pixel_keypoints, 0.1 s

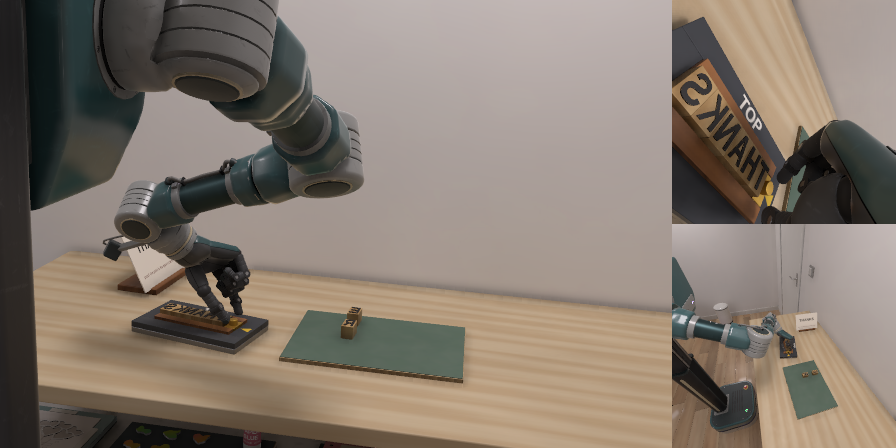R -171 140 1277, 45 89 2, 38 -21 90, 13, tips 16 28 125, 15 67 126, 6 44 74, -10 40 66, -22 39 59. Base. Camera 1363, 5 -97 -25

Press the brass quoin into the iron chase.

R358533493387636495395628492t500500500i500498500m500500500r500500500l500500500 B500500500
